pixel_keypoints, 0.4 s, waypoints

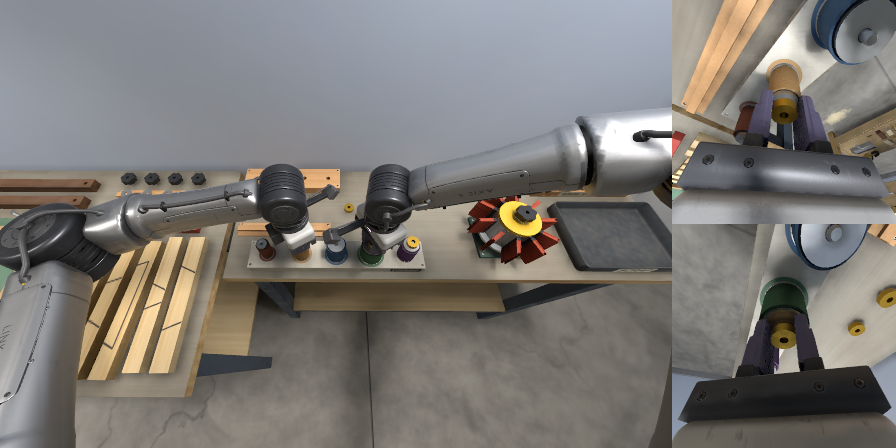R 85 39 540, 0 49 87, -51 -75 42, 25. L -85 38 540, 0 49 87, 51 75 -42, 26. Base. Head 0 61. Camera 1450, 0 -49 -87

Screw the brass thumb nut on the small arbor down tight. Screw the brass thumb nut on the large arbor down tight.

R546482500544540495531510504 L452482500467539496456510504 B500500500
